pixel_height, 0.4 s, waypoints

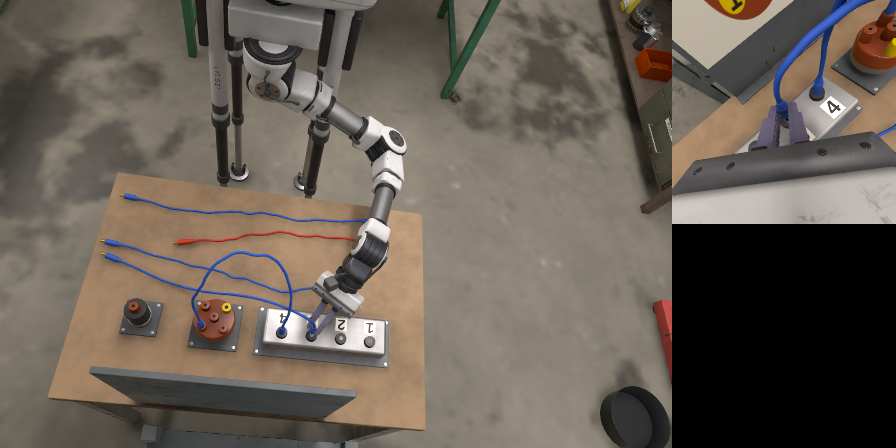R 136 1137 300, -45 63 -63, -80 2 60, 13. Base. Camera 1256, 14 88 44, 99 -16 0

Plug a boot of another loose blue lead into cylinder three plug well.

R315326112500500500487
